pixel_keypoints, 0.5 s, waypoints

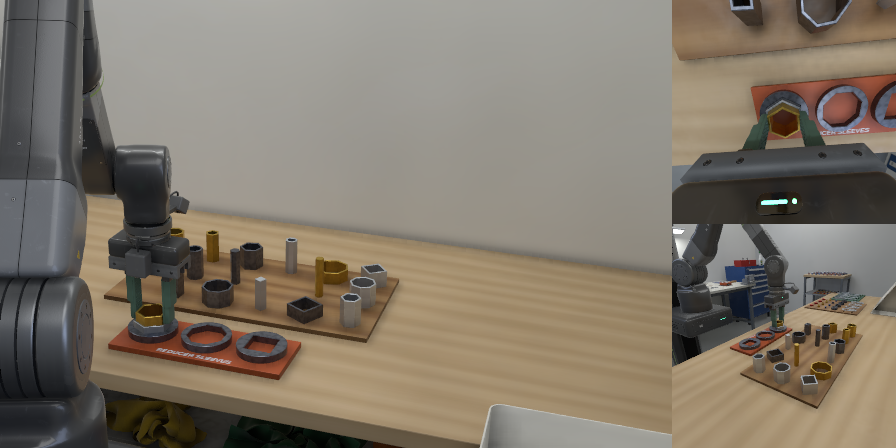R -277 133 1354, -3 93 38, 96 13 -25, 42. Base. Camera 1476, 3 -93 -37

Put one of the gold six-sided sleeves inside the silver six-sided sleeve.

R314518500296621500340633498 B500500500
